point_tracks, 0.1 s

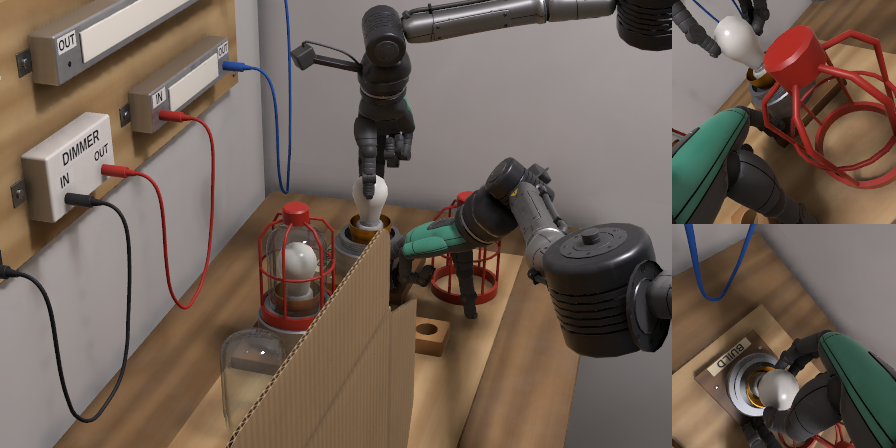R 47 -50 1425, -2 99 11, 8 -11 99, 41, tips 16 19 124, 24 75 126, 6 75 125, -10 41 57, -21 40 52. L 124 92 1385, -6 87 48, 83 32 -47, 96, tips 15 12 123, 23 -106 124, 6 -106 125, -10 -41 67, -21 -39 60. Base. Camera 736, -1 -90 -45
0: (372.1, 96.4, 1.412)
1: (368.7, 187.7, 1.395)
2: (370.7, 184.3, 1.455)
3: (0.016, 0.019, 0.124)
4: (0.024, 0.075, 0.126)
5: (0.006, 0.075, 0.125)
6: (-0.010, 0.041, 0.057)
7: (-0.021, 0.040, 0.052)
10: (439.7, 213.0, 1.328)
11: (468.8, 309.0, 1.358)
12: (392.0, 278.4, 1.412)
13: (0.015, 0.012, 0.123)
14: (0.023, -0.106, 0.124)
15: (0.006, -0.106, 0.125)
16: (-0.010, -0.041, 0.067)
17: (-0.021, -0.039, 0.060)
base: (0.000, 0.000, 0.000)

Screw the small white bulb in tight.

0: (386.4, 99.4, 1.408)
1: (361.5, 187.6, 1.407)
2: (378.3, 187.1, 1.447)
3: (0.016, 0.026, 0.123)
4: (0.024, 0.071, 0.125)
5: (0.006, 0.071, 0.124)
6: (-0.011, 0.041, 0.056)
10: (436.7, 218.1, 1.332)
11: (468.7, 313.4, 1.360)
12: (391.7, 285.1, 1.416)
15: (0.006, -0.105, 0.126)
17: (-0.021, -0.038, 0.061)
